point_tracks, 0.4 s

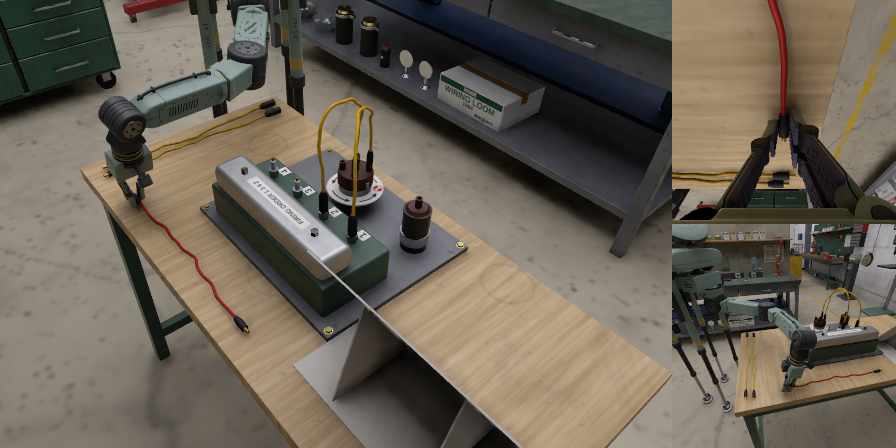R -469 -69 1315, -18 57 80, -78 41 -47, 14. Base. Camera 864, 1 -74 -67
0: (128.5, 159.6, 1.219)
1: (140.9, 190.7, 1.323)
2: (127.3, 196.3, 1.307)
base: (0.000, 0.000, 0.000)

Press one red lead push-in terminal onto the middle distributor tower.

0: (132.4, 127.2, 1.229)
1: (144.1, 164.7, 1.325)
2: (136.1, 167.9, 1.316)
